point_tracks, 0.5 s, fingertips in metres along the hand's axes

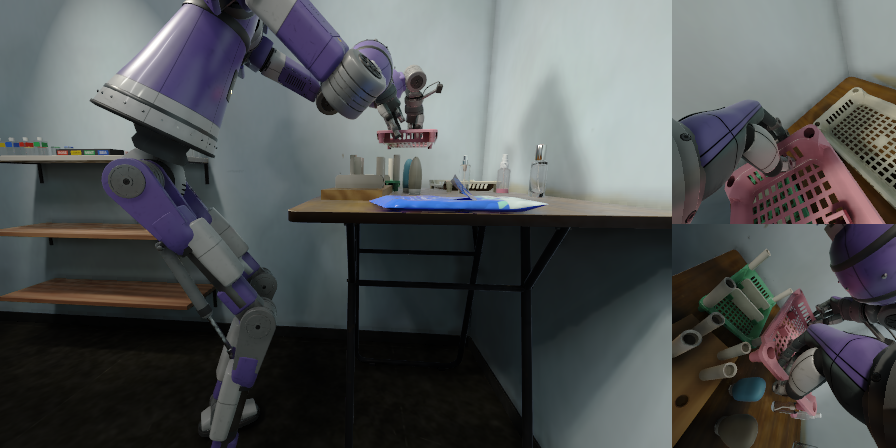R 183 -269 904, 41 91 4, 26 -16 95, 19, tips 15 29 125, 24 65 125, 6 61 125, -10 43 56. L 302 -306 1128, 0 99 16, -27 15 -95, 13, tips 15 -29 124, 24 -59 125, 6 -55 125, -10 -42 56. Base. Camera 806, 0 -99 -16
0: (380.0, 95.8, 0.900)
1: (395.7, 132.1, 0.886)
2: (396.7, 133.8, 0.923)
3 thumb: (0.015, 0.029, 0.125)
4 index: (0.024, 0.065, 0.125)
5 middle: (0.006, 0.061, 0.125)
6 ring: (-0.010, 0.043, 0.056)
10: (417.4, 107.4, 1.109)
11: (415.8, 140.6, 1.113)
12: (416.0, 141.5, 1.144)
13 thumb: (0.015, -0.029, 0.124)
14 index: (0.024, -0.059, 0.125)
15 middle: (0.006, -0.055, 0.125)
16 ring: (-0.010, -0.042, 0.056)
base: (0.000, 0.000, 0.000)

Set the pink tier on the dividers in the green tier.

0: (380.0, 95.7, 0.899)
1: (395.9, 132.3, 0.892)
2: (396.5, 133.4, 0.914)
3 thumb: (0.015, 0.046, 0.120)
4 index: (0.023, 0.056, 0.123)
5 middle: (0.006, 0.055, 0.123)
10: (417.5, 107.1, 1.107)
11: (415.9, 140.6, 1.118)
12: (415.9, 141.1, 1.137)
13 thumb: (0.016, -0.044, 0.120)
14 index: (0.022, -0.051, 0.123)
15 middle: (0.006, -0.049, 0.122)
16 ring: (-0.010, -0.042, 0.057)
base: (-0.007, 0.007, 0.149)
